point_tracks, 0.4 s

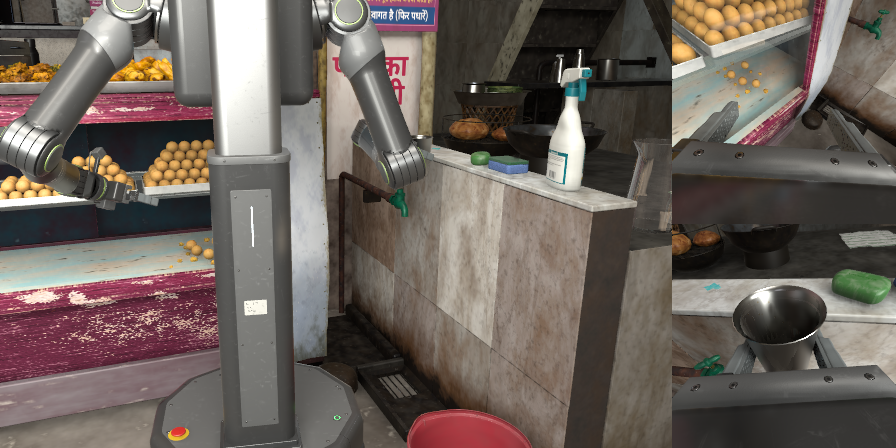R 250 -201 1730, 81 21 55, 51 23 -83, 62. L -528 -65 1583, 48 19 86, 86 10 -50, 110. Camera 1107, 0 -96 -27
0: (389.4, 142.2, 1.664)
1: (412.0, 152.0, 1.764)
2: (429.7, 155.8, 1.696)
10: (99.9, 188.1, 1.480)
11: (154.0, 200.7, 1.550)
12: (120.4, 196.9, 1.615)

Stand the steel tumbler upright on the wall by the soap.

0: (401.1, 114.6, 1.652)
1: (420.1, 125.6, 1.757)
2: (438.4, 127.8, 1.700)
10: (99.9, 188.1, 1.480)
11: (154.0, 200.7, 1.550)
12: (120.3, 196.9, 1.615)
